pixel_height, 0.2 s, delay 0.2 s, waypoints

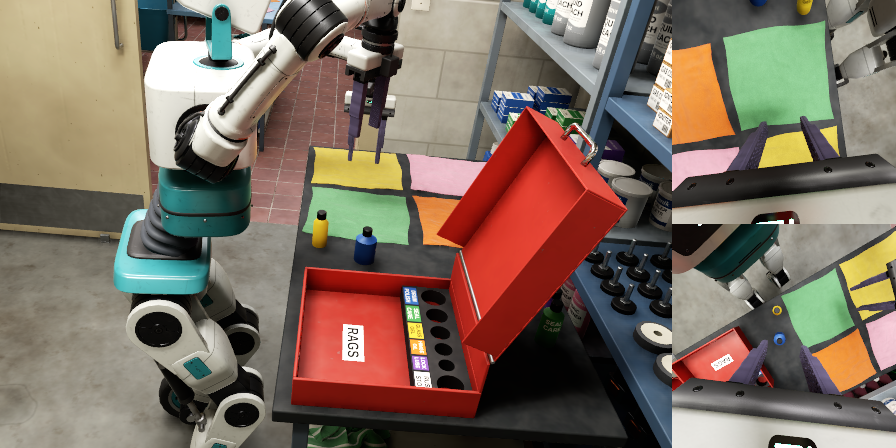R 101 464 1192, -3 100 6, 62 -3 78, 60. L 132 661 1473, -1 99 -14, -100 0 7, 60. Base. Camera 780, 4 51 86, 100 -9 0

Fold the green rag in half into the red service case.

R363136286501515500500 L363157115499500500500 B500500500
